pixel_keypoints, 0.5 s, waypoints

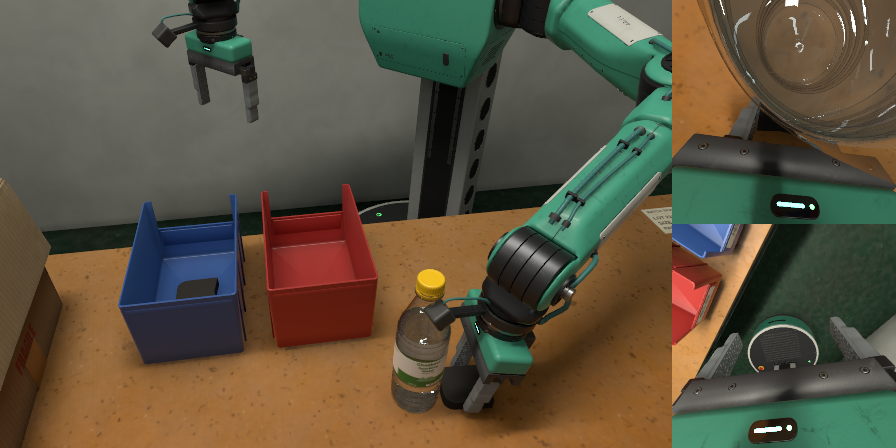R -191 -209 904, 0 79 62, -81 -36 47, 110. L 174 210 684, -18 78 60, -7 -62 78, 56. Camera 607, -1 -79 -61

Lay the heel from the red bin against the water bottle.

R381219500418336500366309500 L662646502618687518640788484
